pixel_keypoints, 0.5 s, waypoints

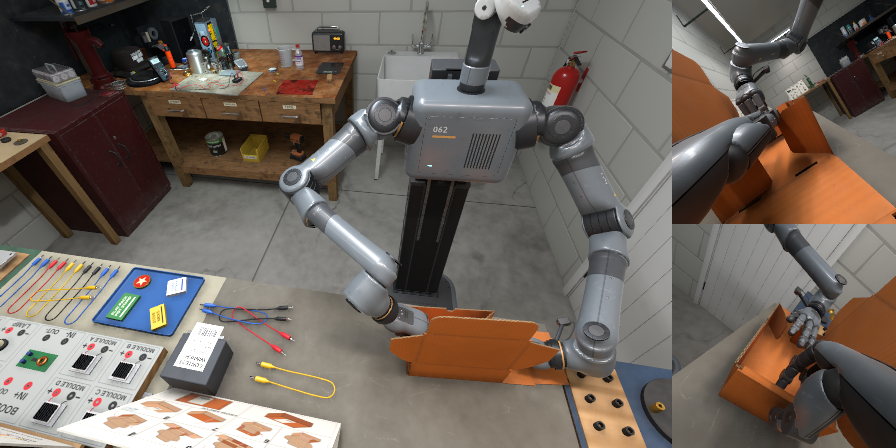R 185 279 805, 10 71 69, 98 6 -20, 9, tips 18 30 122, 25 66 124, 6 44 71, -13 40 63. L 387 324 830, -46 48 75, 87 42 27, 26, tips 50 -105 74, 33 -142 96, 6 -153 101, -22 -142 100. Base. Camera 831, -4 -71 -70

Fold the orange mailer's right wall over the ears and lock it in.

R578628498567664499576666502t500501500i500495499m500500499r500500500 L688674505655691507639682505t503501500i500500501m500500500r500496492 B500500500
